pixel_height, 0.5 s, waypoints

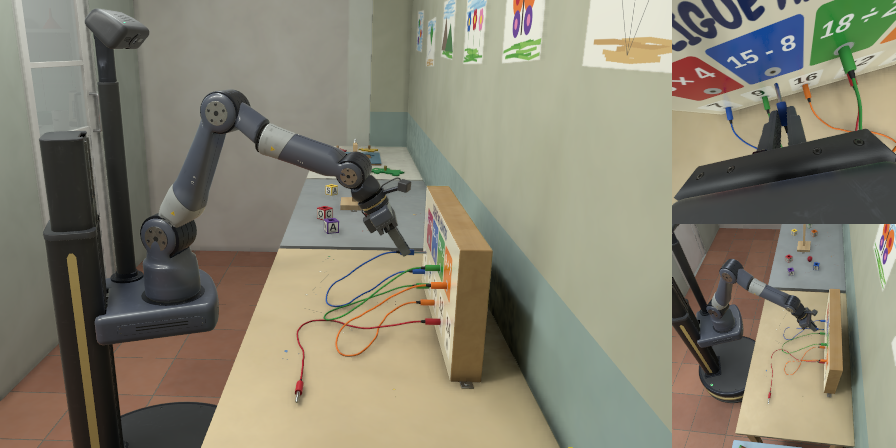R 165 448 1305, 55 84 -1, -3 0 -100, 12. Base. Camera 612, 0 29 96, 100 -1 0

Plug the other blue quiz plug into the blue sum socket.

R411248164500500500489 B500500500
